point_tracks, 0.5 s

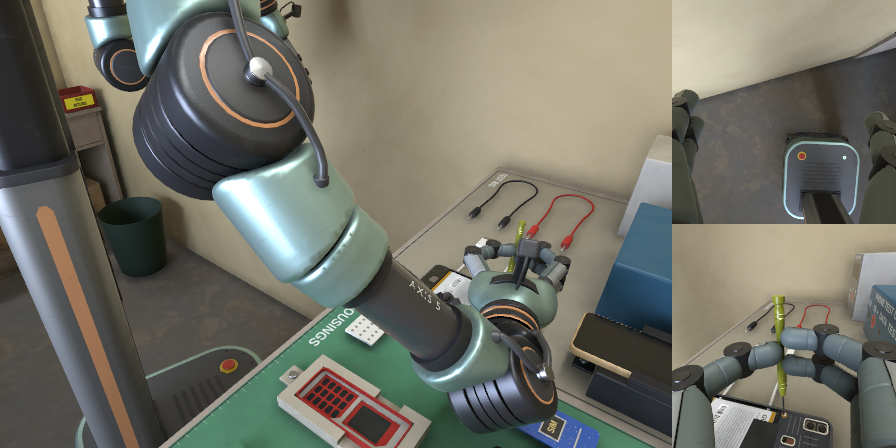R 233 31 573, 39 -47 79, 92 19 -34, 0, tips 0 -10 130, 12 6 131, -12 6 131. L -107 -361 1070, 31 69 65, 55 43 -72, 126, tips 0 75 145, 12 -74 147, -12 -74 147. Base. Camera 398, 0 -86 -51
0: (509.4, 304.0, 0.478)
1: (508.8, 245.3, 0.577)
2: (525.4, 248.6, 0.570)
3: (0.000, -0.010, 0.130)
4: (0.012, 0.006, 0.131)
5: (-0.012, 0.006, 0.131)
10: (270.0, 22.6, 0.992)
11: (305.4, 78.2, 1.017)
12: (276.3, 66.5, 1.122)
13: (0.000, 0.075, 0.145)
14: (0.012, -0.074, 0.147)
15: (-0.012, -0.074, 0.147)
base: (0.000, 0.000, 0.000)

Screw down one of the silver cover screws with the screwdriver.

0: (510.6, 304.0, 0.477)
1: (510.1, 245.5, 0.576)
2: (526.6, 248.8, 0.569)
3: (0.000, 0.007, 0.120)
4: (0.012, -0.012, 0.116)
5: (-0.012, -0.012, 0.114)
10: (270.5, 22.6, 0.991)
11: (305.8, 78.3, 1.017)
12: (276.7, 66.5, 1.122)
